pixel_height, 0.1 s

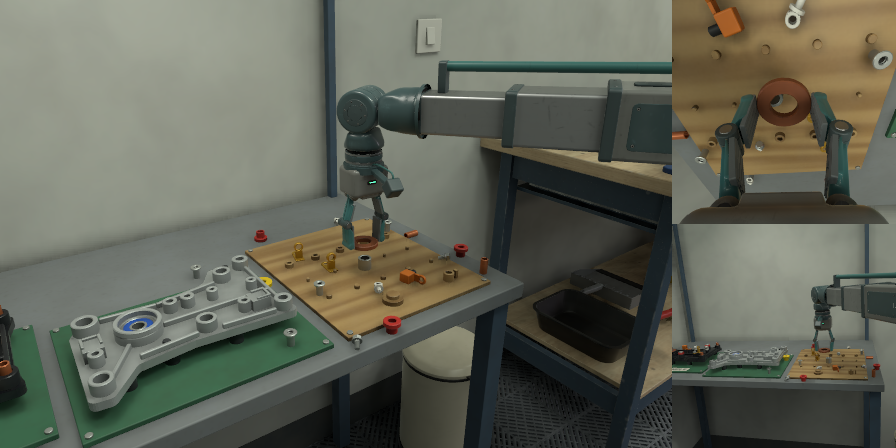R 44 390 873, 1 100 0, -87 1 -50, 50. Base. Camera 464, -1 38 92, 100 1 0

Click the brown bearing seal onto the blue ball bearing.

R325246078500499500491 B500500500
